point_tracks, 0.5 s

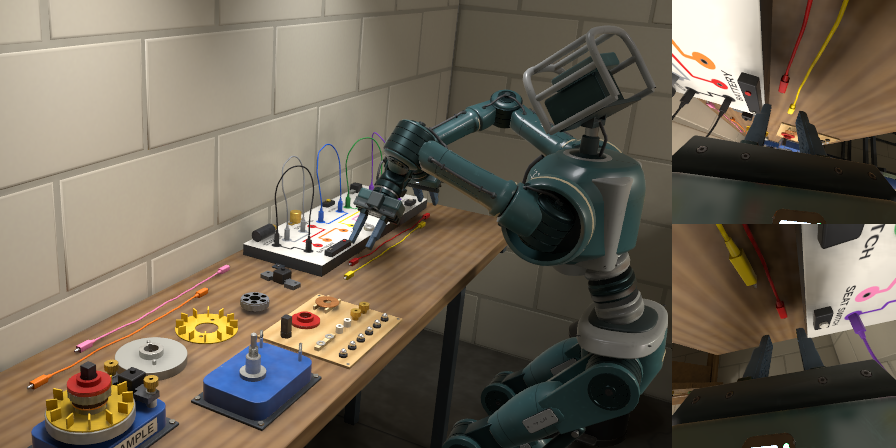R 258 -71 2125, 28 57 78, -85 -23 47, 35. L 61 40 1787, -45 86 -23, 84 32 -43, 36. Base. Camera 1523, 6 -94 -34
0: (418.6, 171.3, 2.032)
1: (435.6, 199.8, 2.112)
2: (417.9, 195.8, 2.138)
10: (382.9, 196.6, 1.815)
11: (371.0, 243.9, 1.775)
12: (350.8, 236.1, 1.799)
base: (0.000, 0.000, 0.000)

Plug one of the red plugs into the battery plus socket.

0: (418.7, 173.4, 2.035)
1: (435.6, 201.5, 2.116)
2: (417.8, 197.5, 2.141)
10: (382.4, 199.4, 1.817)
11: (370.3, 246.5, 1.776)
12: (350.2, 238.6, 1.800)
